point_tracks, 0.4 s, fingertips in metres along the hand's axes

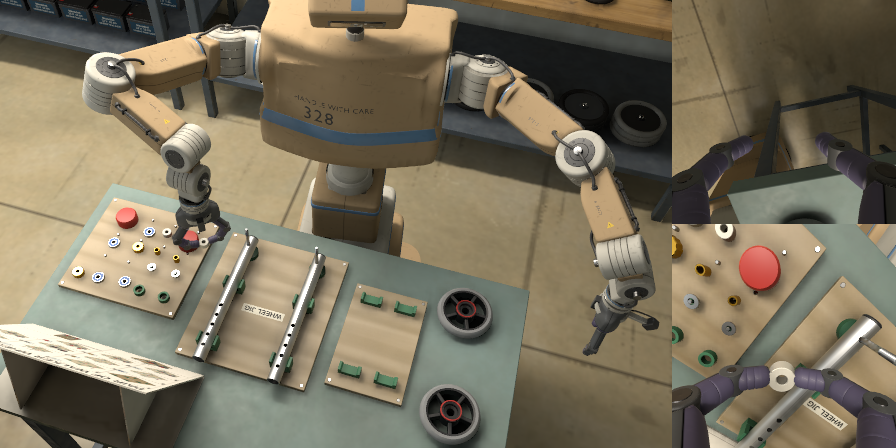R -296 46 1497, -2 60 80, 94 -26 22, 16, tips 0 -18 130, 0 14 130. L 542 236 1401, -1 59 81, -46 72 -53, 56, tips 0 37 146, 0 -36 147. Base. Camera 1344, 1 -59 -81
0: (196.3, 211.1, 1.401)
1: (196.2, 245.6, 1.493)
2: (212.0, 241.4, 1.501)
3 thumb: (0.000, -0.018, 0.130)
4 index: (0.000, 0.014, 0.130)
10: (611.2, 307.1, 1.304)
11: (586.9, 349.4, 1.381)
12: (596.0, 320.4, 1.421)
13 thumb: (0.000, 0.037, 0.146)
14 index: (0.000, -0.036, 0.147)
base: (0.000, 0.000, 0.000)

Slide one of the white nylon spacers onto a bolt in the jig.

0: (241.5, 210.6, 1.386)
1: (242.2, 244.6, 1.480)
2: (251.6, 242.0, 1.484)
3 thumb: (0.000, -0.012, 0.127)
4 index: (0.000, 0.006, 0.125)
10: (611.1, 307.1, 1.304)
11: (586.9, 349.5, 1.381)
12: (596.0, 320.3, 1.421)
